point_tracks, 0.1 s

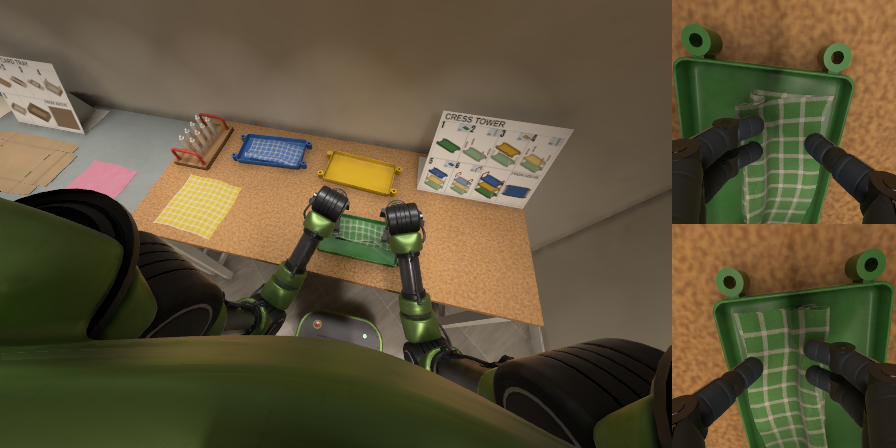R 181 28 780, 0 45 89, -25 86 -44, 32, tips 0 -25 145, 12 24 146, -12 24 147. L 1 -11 800, 0 45 89, 21 -87 44, 32, tips 0 25 145, 12 -24 147, -12 -24 146. Base. Camera 775, 0 -46 -89
0: (395.0, 214.1, 0.673)
1: (388.0, 224.4, 0.791)
2: (385.8, 237.6, 0.769)
3: (0.000, -0.025, 0.145)
4: (0.012, 0.024, 0.146)
5: (-0.012, 0.024, 0.147)
10: (335.1, 201.9, 0.693)
11: (336.7, 213.8, 0.811)
12: (333.7, 226.4, 0.788)
13: (0.000, 0.025, 0.145)
14: (0.012, -0.024, 0.147)
15: (-0.012, -0.024, 0.146)
base: (0.000, 0.000, 0.000)

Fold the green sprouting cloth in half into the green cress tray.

0: (395.1, 213.2, 0.674)
1: (388.0, 223.9, 0.792)
2: (385.8, 237.0, 0.769)
3: (0.000, -0.025, 0.146)
10: (335.3, 201.1, 0.694)
11: (336.7, 213.3, 0.812)
12: (333.7, 225.8, 0.789)
13: (0.000, 0.025, 0.146)
14: (0.012, -0.025, 0.147)
15: (-0.012, -0.024, 0.147)
